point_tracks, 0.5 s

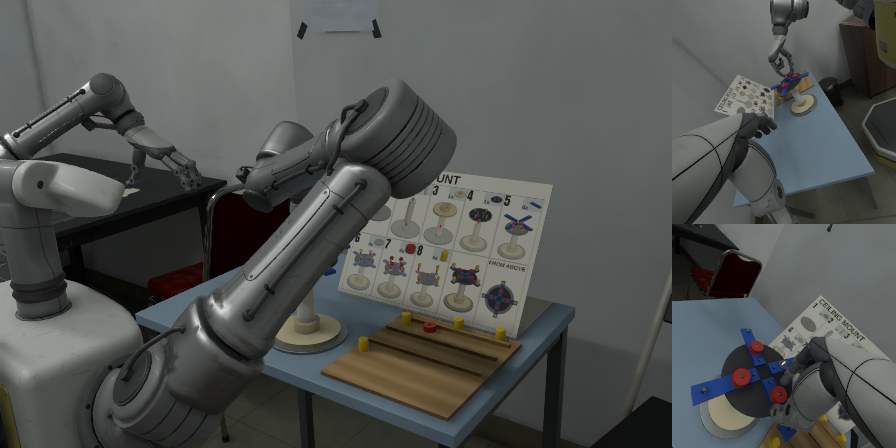R -41 47 1209, 5 95 31, 35 -30 89, 17, tips 15 27 134, 17 74 135, 7 47 79, -11 43 71. L -393 -72 1482, 5 95 31, -92 -7 37, 104, tips 6 35 118, 25 -136 118, 7 -137 118, -12 -138 114. Base. Camera 611, -5 -95 -31
0: (308.0, 184.6, 1.173)
1: (308.2, 252.3, 1.193)
2: (315.9, 245.4, 1.226)
3: (0.015, 0.027, 0.134)
4: (0.017, 0.074, 0.135)
5: (0.007, 0.047, 0.079)
6: (-0.011, 0.043, 0.071)
10: (150.5, 137.3, 1.445)
11: (135.1, 189.3, 1.505)
12: (181.1, 192.4, 1.459)
13: (0.006, 0.035, 0.118)
14: (0.025, -0.136, 0.118)
15: (0.007, -0.137, 0.118)
16: (-0.012, -0.138, 0.114)
base: (0.000, 0.000, 0.000)

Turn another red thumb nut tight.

0: (309.5, 184.6, 1.174)
1: (319.8, 251.0, 1.198)
2: (306.9, 246.2, 1.224)
3: (0.014, 0.027, 0.134)
4: (0.016, 0.074, 0.135)
5: (0.007, 0.047, 0.080)
10: (150.8, 137.3, 1.445)
11: (135.3, 189.3, 1.505)
12: (181.3, 192.5, 1.459)
13: (0.006, 0.035, 0.117)
